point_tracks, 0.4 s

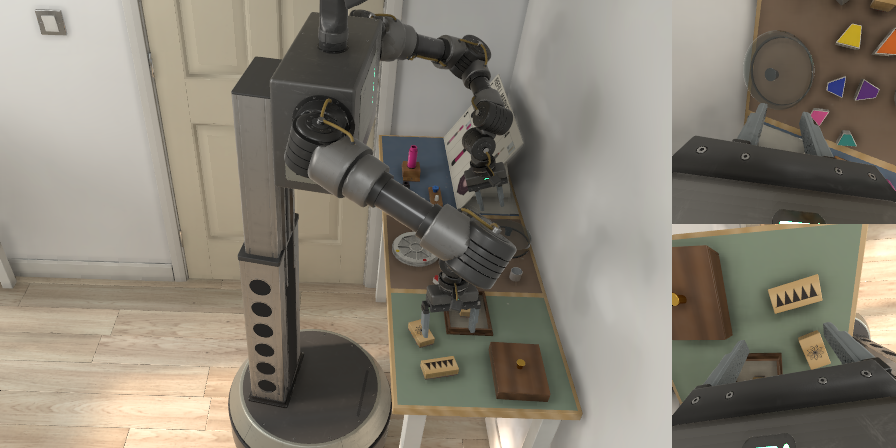R 270 252 1562, 1 86 50, -99 8 -13, 105. L 452 -58 1894, 30 77 56, -95 22 21, 47. Base. Camera 1285, 3 -76 -65
0: (451.7, 287.3, 1.502)
1: (472.7, 325.3, 1.570)
2: (422.4, 330.8, 1.555)
10: (483.3, 169.1, 1.827)
11: (479.1, 205.5, 1.901)
12: (502.1, 200.3, 1.887)
base: (0.000, 0.000, 0.000)

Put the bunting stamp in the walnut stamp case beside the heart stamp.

0: (444.5, 302.5, 1.479)
1: (468.3, 343.6, 1.536)
2: (417.5, 351.1, 1.515)
10: (483.3, 169.1, 1.827)
11: (479.1, 205.6, 1.901)
12: (502.1, 200.4, 1.887)
